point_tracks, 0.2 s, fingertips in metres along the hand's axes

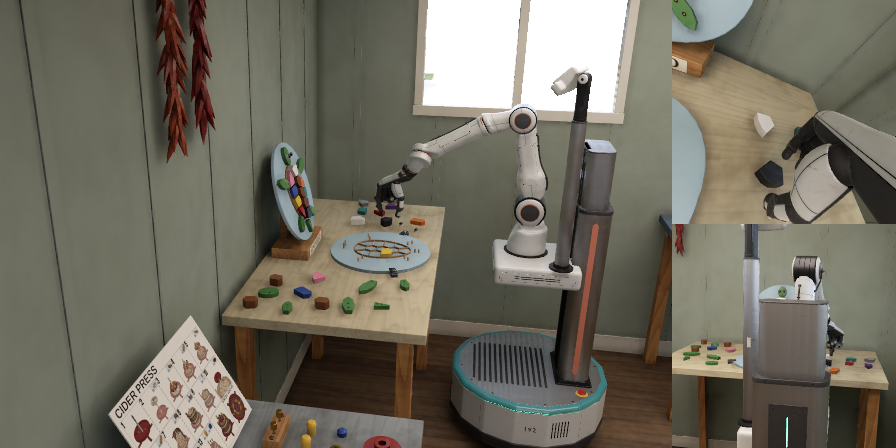R 222 -55 2924, 0 94 35, -76 -23 61, 41, tips 21 23 177, 21 110 178, 9 62 105, -14 57 94, -30 55 85. Base. Camera 1032, 1 -94 -35
0: (388.9, 182.4, 2.882)
1: (394.0, 211.4, 2.906)
2: (382.2, 208.3, 2.942)
3 thumb: (0.021, 0.023, 0.177)
4 index: (0.021, 0.110, 0.178)
5 middle: (0.009, 0.062, 0.105)
6 ring: (-0.014, 0.057, 0.094)
7 little: (-0.030, 0.055, 0.085)
base: (0.000, 0.000, 0.000)

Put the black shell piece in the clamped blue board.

0: (387.1, 184.5, 2.891)
1: (391.3, 213.2, 2.917)
2: (381.3, 210.5, 2.948)
3 thumb: (0.021, 0.029, 0.177)
4 index: (0.021, 0.104, 0.178)
5 middle: (0.008, 0.062, 0.105)
7 little: (-0.030, 0.056, 0.084)
